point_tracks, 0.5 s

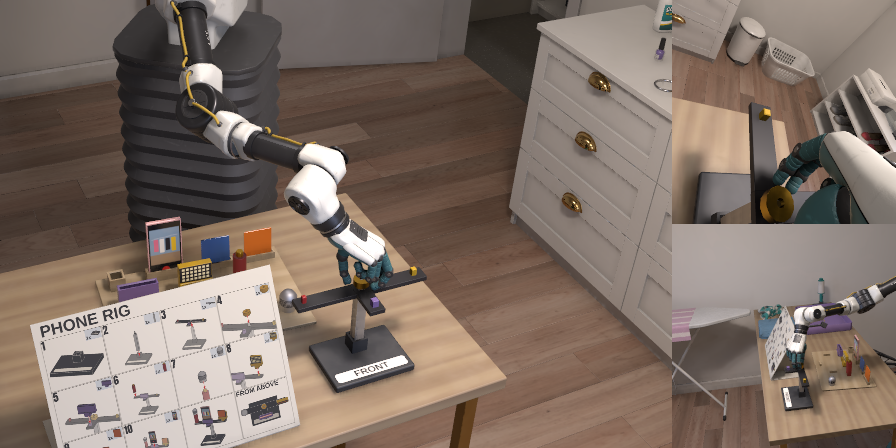R 48 104 1902, -6 81 58, 99 10 -4, 36, tips 15 21 125, 24 72 125, 6 72 125, -10 40 66, -21 39 60. Base. Camera 1373, 5 -81 -58
0: (365.1, 226.5, 1.832)
1: (345.5, 276.8, 1.903)
2: (375.2, 279.7, 1.900)
3: (0.015, 0.021, 0.125)
4: (0.024, 0.072, 0.125)
5: (0.006, 0.072, 0.125)
6: (-0.010, 0.040, 0.066)
7: (-0.021, 0.039, 0.060)
base: (0.000, 0.000, 0.000)

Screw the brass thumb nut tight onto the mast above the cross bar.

0: (366.1, 226.5, 1.832)
1: (346.7, 279.2, 1.897)
2: (375.8, 277.4, 1.907)
3: (0.014, 0.022, 0.125)
6: (-0.010, 0.040, 0.065)
